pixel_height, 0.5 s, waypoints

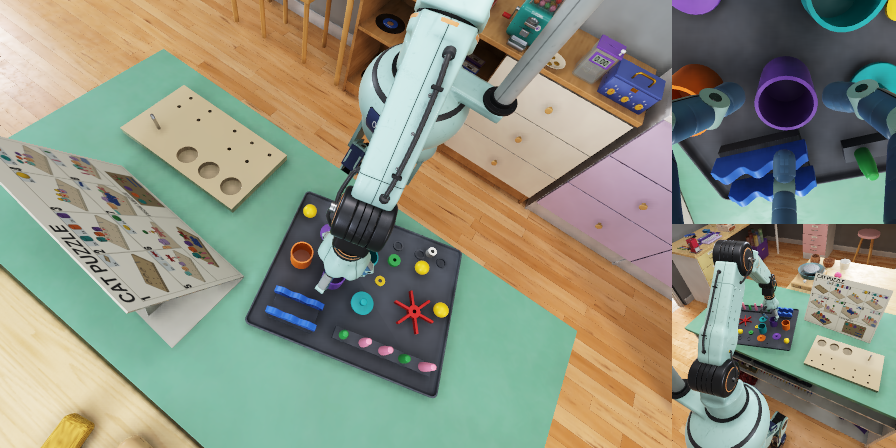R 90 609 175, 0 100 0, 40 0 -92, 60, tips 0 -38 146, 33 19 146, -33 19 146. Base. Camera 688, 13 90 42, 99 -14 0

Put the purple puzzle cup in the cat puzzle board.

R334273048500500500491t500504499i497498499m503497500
